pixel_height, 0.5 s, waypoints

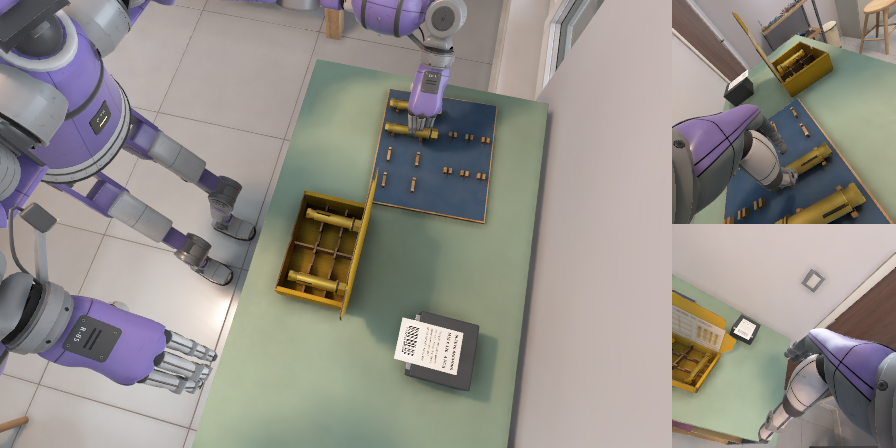R -221 536 35, 0 100 0, 92 0 -40, 96, tips 15 -12 123, 21 106 124, 4 106 125, -13 107 122. L 149 842 519, 0 100 0, 21 0 98, 15, tips 15 -26 124, 15 -68 125, 7 -43 74, -10 -40 66. Base. Camera 912, -3 95 32, 100 3 0

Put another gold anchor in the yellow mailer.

R163339376 L411128033500500500500t500500500i500500500m500500500r500500500
